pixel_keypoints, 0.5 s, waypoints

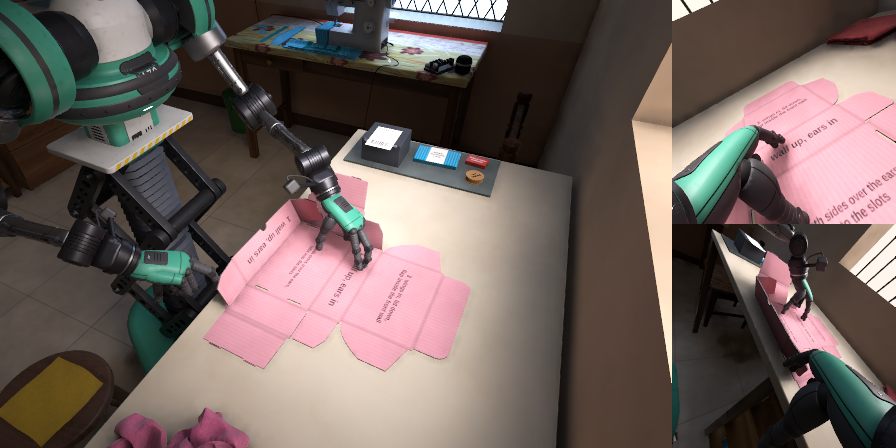R -305 134 845, 11 72 69, 95 -27 13, 96, tips 15 -12 123, 24 104 125, 7 105 125, -10 40 66, -21 39 59. L 10 71 946, -10 88 46, -84 -32 43, 96, tips 15 11 122, 24 -104 125, 6 -105 125, -10 -40 67, -21 -39 60. Base. Camera 697, 0 -75 -66

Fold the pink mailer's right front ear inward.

R348547495348604516398598482t500506502i500497501m499495500r500500500l500500500 L509482511485539508523563514t497494501i500500500m498497501r500501500l500499500 B500500500
